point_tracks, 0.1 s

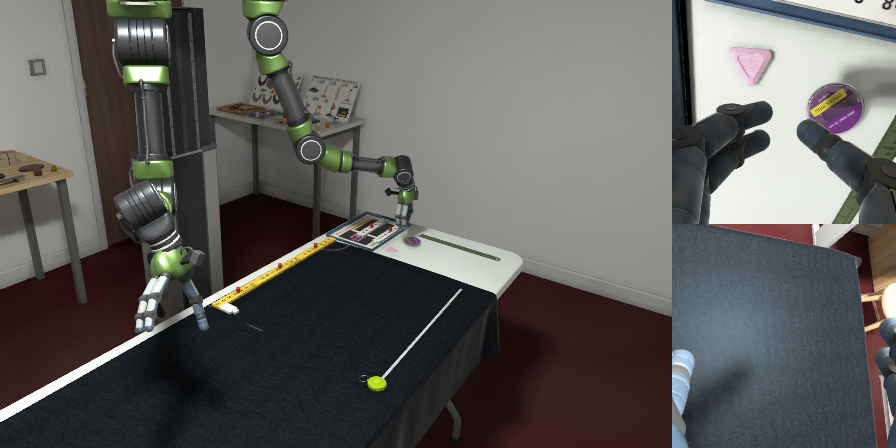R -304 189 1029, 12 96 -24, -50 -15 -85, 126, tips 0 -75 146, 12 74 147, -12 74 147. L 258 -1 2038, -4 95 32, 49 -26 83, 18, tips 0 18 146, 12 -17 147, -12 -17 147. Base. Camera 903, 3 -92 -40
0: (171.3, 260.8, 1.057)
1: (201.8, 322.4, 1.091)
2: (143.8, 323.2, 0.966)
3: (0.000, -0.075, 0.146)
4: (0.012, 0.074, 0.147)
5: (-0.012, 0.074, 0.147)
10: (406.2, 192.1, 1.999)
11: (405.4, 221.5, 2.054)
12: (401.6, 224.1, 2.023)
13: (0.000, 0.018, 0.146)
14: (0.012, -0.017, 0.147)
15: (-0.012, -0.017, 0.147)
base: (0.000, 0.000, 0.000)

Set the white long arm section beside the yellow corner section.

10: (400.0, 188.9, 2.062)
11: (399.4, 217.0, 2.121)
12: (395.9, 219.9, 2.090)
13: (0.000, 0.019, 0.146)
